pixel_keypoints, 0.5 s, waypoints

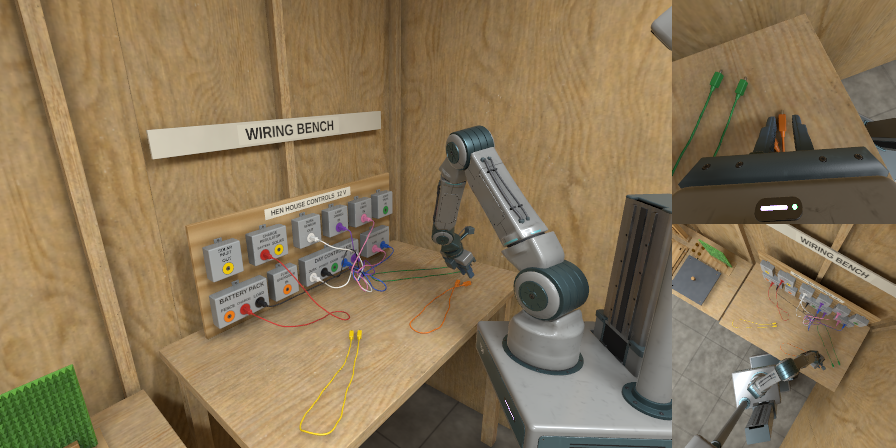R 471 175 1339, 53 67 52, 48 26 -84, 23. Base. Camera 658, -5 -95 -31

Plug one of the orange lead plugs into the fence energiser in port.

R619548515627575514636581514 B500500500
